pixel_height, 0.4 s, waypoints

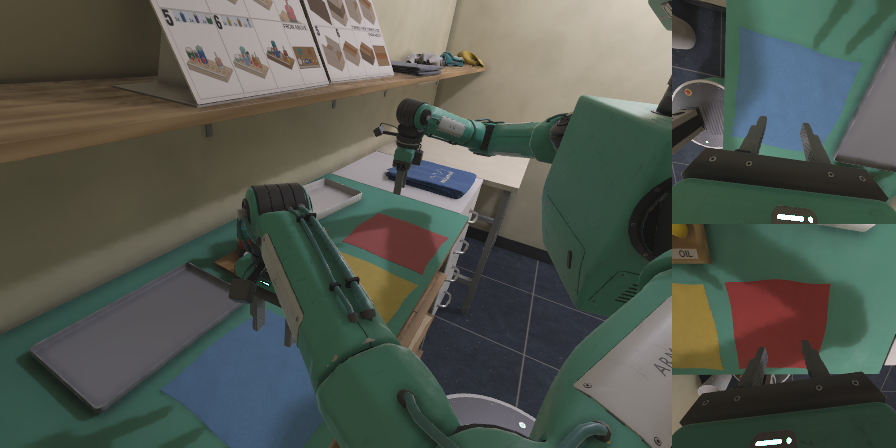R 226 386 972, 1 100 0, 35 0 94, 50. L -53 424 418, 0 100 0, -88 0 47, 50. Base. Camera 546, 5 48 88, 99 -10 0

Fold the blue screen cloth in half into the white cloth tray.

R386201153500549499500 L258342116500502500500 B500500500
